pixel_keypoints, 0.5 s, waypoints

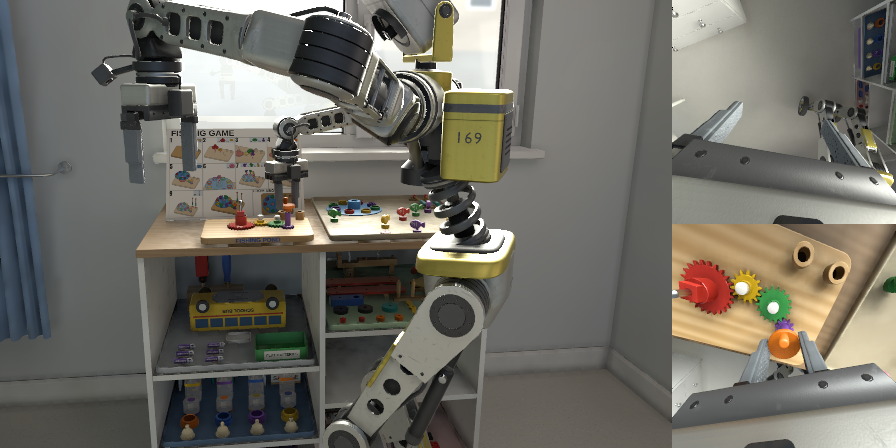R -134 -54 1639, -1 97 25, 78 -15 61, 40. L -250 -81 872, -1 97 24, 37 -22 90, 110. Base. Camera 1197, 1 -97 -24

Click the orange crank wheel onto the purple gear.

R450411502444477503459473500 L324291500 B500500500
